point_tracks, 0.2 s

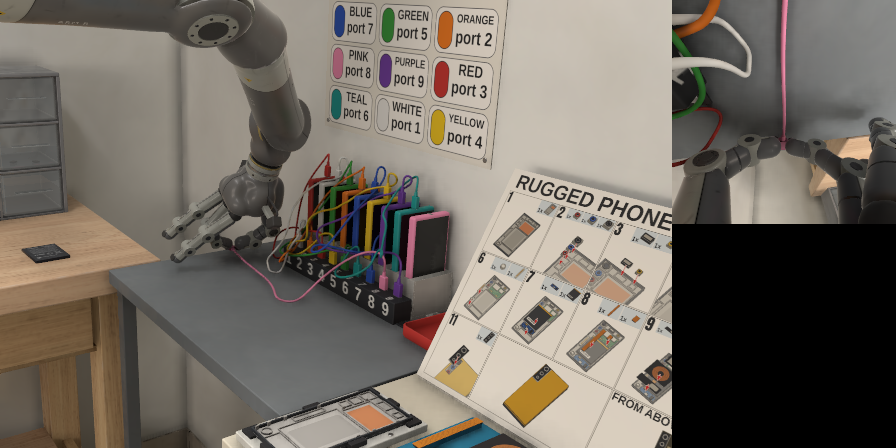R -193 41 1406, -37 75 55, -85 -2 -53, 4, tips 0 -16 158, 30 113 166, 0 12 161, -30 113 166. Base. Camera 473, 4 -96 -29
0: (250.7, 195.4, 1.340)
1: (237.0, 245.1, 1.413)
2: (224.9, 245.0, 1.400)
3: (0.000, -0.016, 0.158)
4: (0.030, 0.113, 0.166)
5: (0.000, 0.012, 0.161)
6: (-0.030, 0.113, 0.166)
base: (0.000, 0.000, 0.000)

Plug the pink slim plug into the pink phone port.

0: (250.8, 189.7, 1.337)
1: (236.0, 239.8, 1.409)
2: (226.1, 239.7, 1.398)
3: (0.000, -0.009, 0.155)
4: (0.030, 0.105, 0.171)
5: (0.000, 0.003, 0.156)
6: (-0.030, 0.106, 0.171)
